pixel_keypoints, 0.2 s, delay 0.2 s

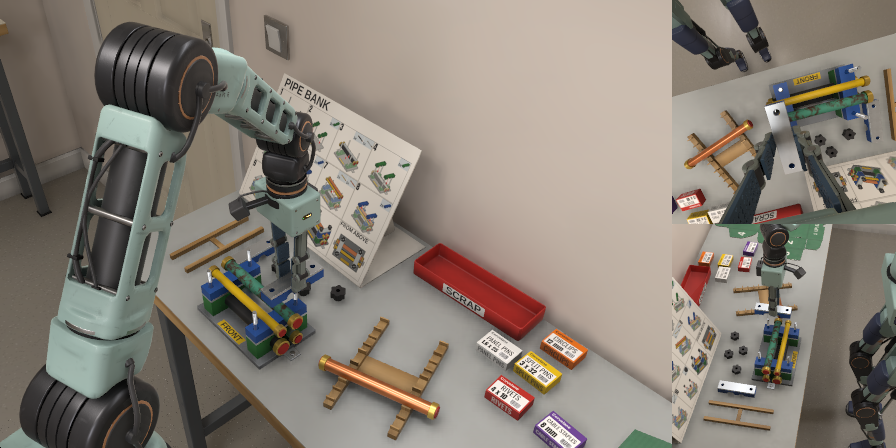R -77 85 1185, -1 78 62, -67 -47 58, 29. Base. Camera 974, 0 -78 -63

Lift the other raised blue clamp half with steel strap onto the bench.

R506484531509568536501560522 B500500500
